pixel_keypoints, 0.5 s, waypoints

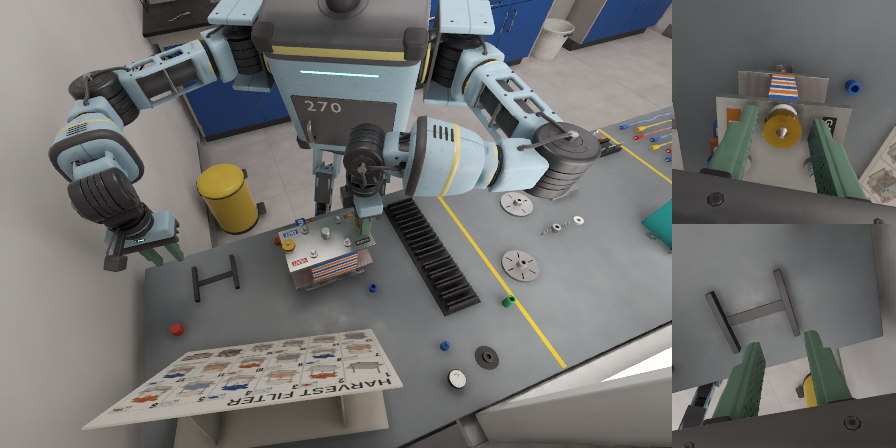R -361 72 658, 4 57 82, -96 23 -12, 33. L 59 -6 694, 4 57 82, 21 80 -56, 42. Base. Camera 726, -4 -57 -82

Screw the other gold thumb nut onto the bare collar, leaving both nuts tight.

R301501500 L524427455527500461517468462 B500500500
